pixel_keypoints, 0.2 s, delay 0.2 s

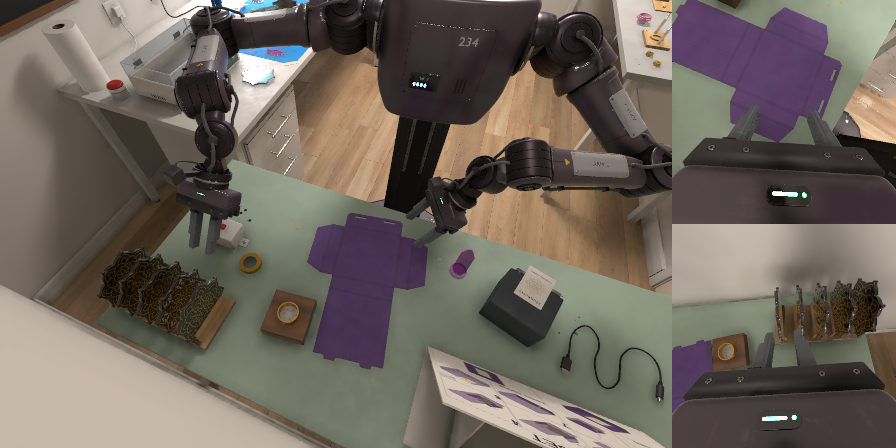R -264 40 654, -24 93 27, -92 -30 24, 28. L 192 11 798, -54 52 66, -10 -82 57, 70. Base. Camera 757, -1 -57 -82

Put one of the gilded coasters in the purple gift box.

R374477492380565511360553510 L616463500574483500582529500 B500500500
